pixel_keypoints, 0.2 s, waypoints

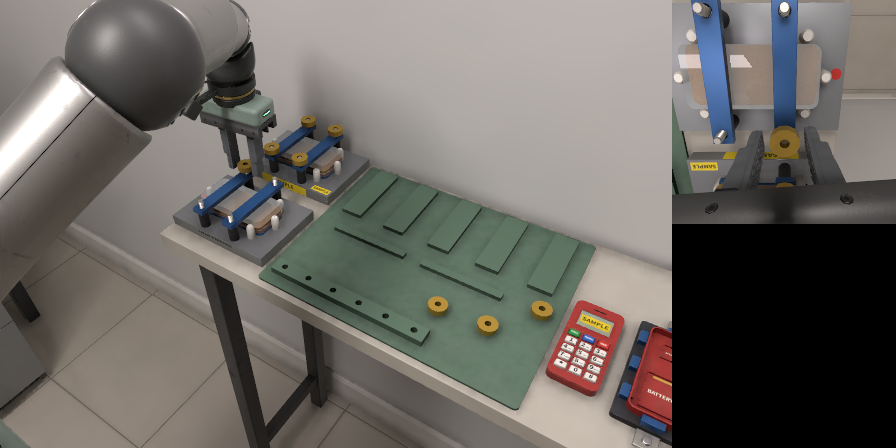R -146 -98 904, 4 75 66, -87 -30 39, 36. Base. Camera 1439, -4 -75 -66

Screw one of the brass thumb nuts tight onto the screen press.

R398308499415410507405405492 B500500500
